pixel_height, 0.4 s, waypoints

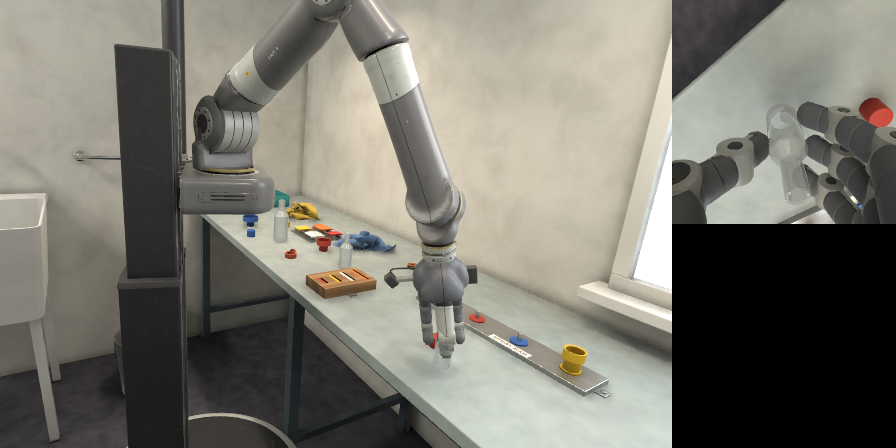R 240 405 727, 20 98 5, 14 -8 99, 28, tips 0 -23 174, 30 19 176, 0 28 178, -30 19 176. Base. Camera 482, 2 25 97, 100 -7 0

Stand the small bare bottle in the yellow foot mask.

R515322118501500501485t500506498i500500500m500489497r500500500
